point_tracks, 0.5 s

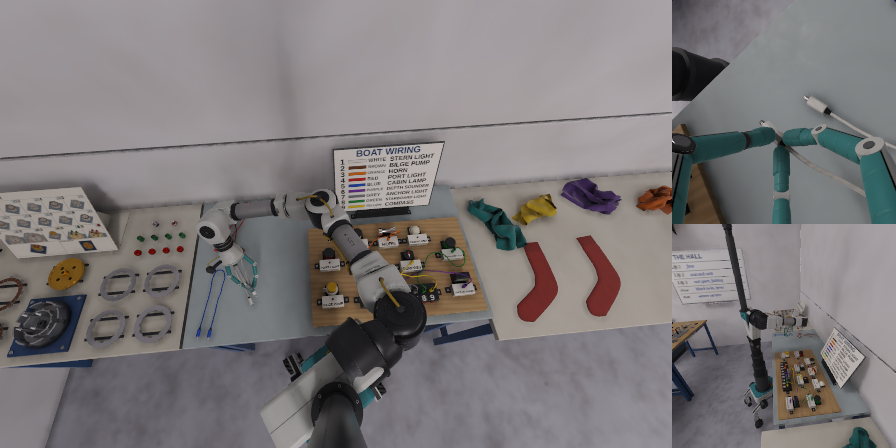R -318 235 1018, 25 79 56, -42 -43 80, 7, tips 0 -15 200, 7 2 199, -8 2 199. Base. Camera 1099, 0 -46 -89
0: (235.8, 262.9, 0.951)
1: (250.8, 287.9, 1.008)
2: (249.6, 283.4, 1.029)
3: (0.000, -0.015, 0.200)
4: (0.007, 0.002, 0.199)
5: (-0.008, 0.002, 0.199)
base: (0.000, 0.000, 0.000)

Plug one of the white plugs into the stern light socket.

0: (229.0, 260.2, 0.825)
1: (243.0, 278.1, 0.920)
2: (241.5, 273.1, 0.930)
4: (-0.004, 0.000, 0.195)
5: (0.003, 0.000, 0.195)
